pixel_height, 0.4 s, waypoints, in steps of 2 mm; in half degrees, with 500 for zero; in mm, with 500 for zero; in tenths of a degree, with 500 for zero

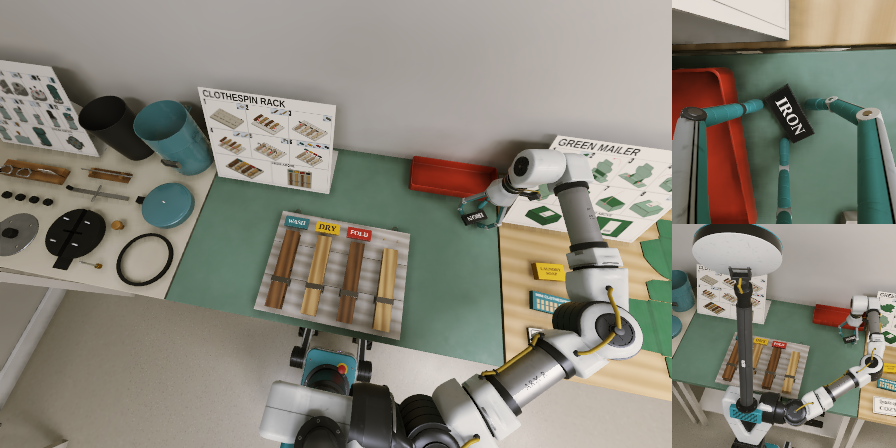R 473 801 343, 0 100 1, -67 1 -74, 65, tips 0 -39 199, 34 19 199, -34 20 199. Base. Camera 1634, -1 93 36, 100 1 0

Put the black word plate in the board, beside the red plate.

R473213416500500500492t500505500i496498500m504497500 B500500500
